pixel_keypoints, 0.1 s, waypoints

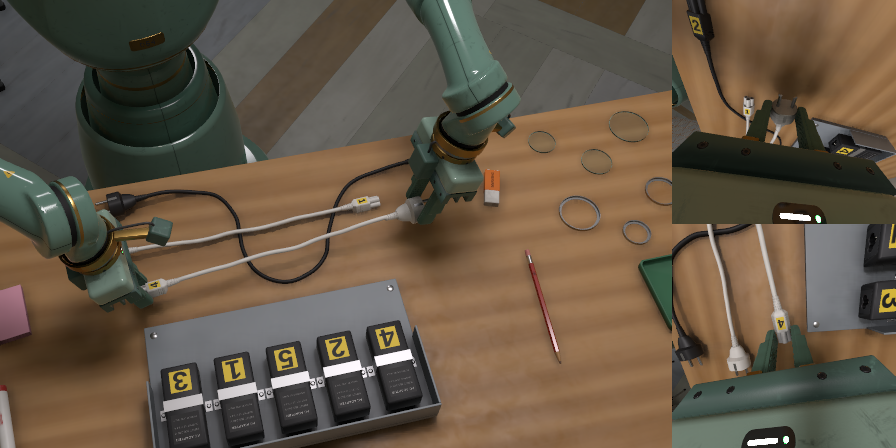R -258 87 1024, 20 45 87, 36 79 -49, 20. L 119 -28 1089, -26 59 76, 31 80 -51, 34. Camera 1768, 2 -54 -84

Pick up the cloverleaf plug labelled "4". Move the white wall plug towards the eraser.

R323488505356539501361556511 L658307522626406528620389511
